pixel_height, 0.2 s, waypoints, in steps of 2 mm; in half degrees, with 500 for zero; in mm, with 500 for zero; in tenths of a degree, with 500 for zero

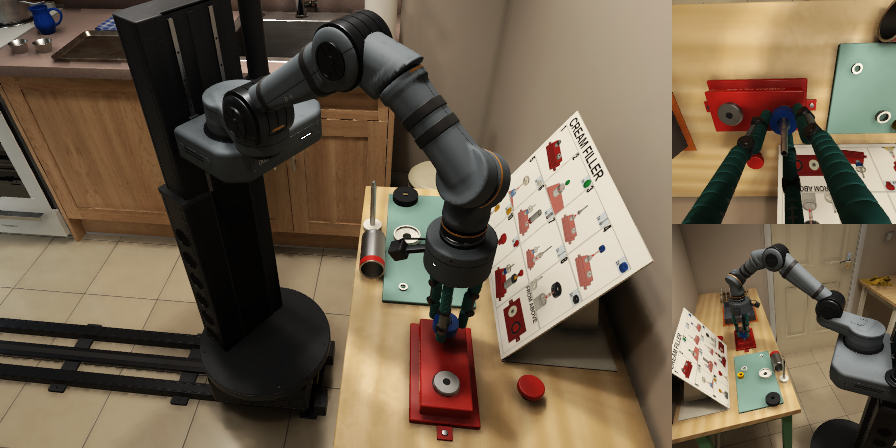R 169 676 515, 1 100 -1, -56 1 83, 40. Base. Camera 1615, -2 66 75, 100 2 0

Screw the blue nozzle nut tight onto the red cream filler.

R445320470501549499494 B500500500
